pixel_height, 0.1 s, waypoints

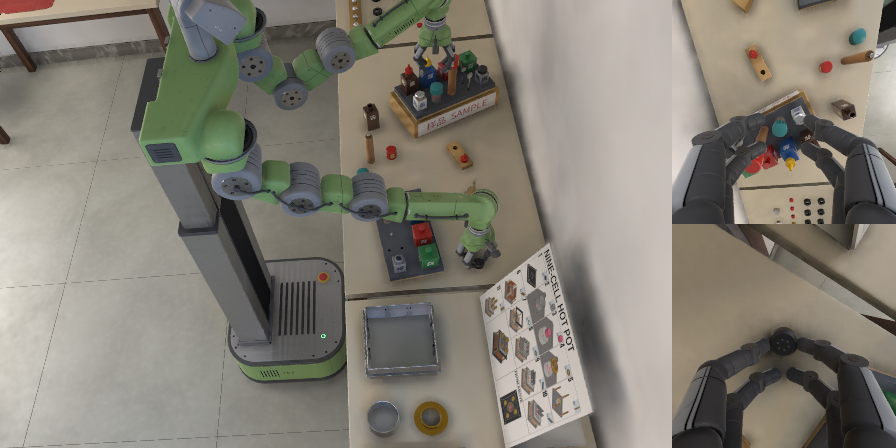R 229 1595 964, 0 100 0, -86 0 -51, 27, tips 18 -21 146, 18 21 146, -18 10 142, -18 -11 142. L 151 1301 1465, 0 100 0, -100 0 9, 42, tips 18 29 147, 18 -29 147, -18 -29 147, -18 29 147. Base. Camera 1612, -9 82 57, 99 11 0

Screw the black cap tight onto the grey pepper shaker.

R472254026500502499485t500514496i500482495m500493498r500507498 L433064311500501500501t500501500i500499500m500500500r500500500 B500500500
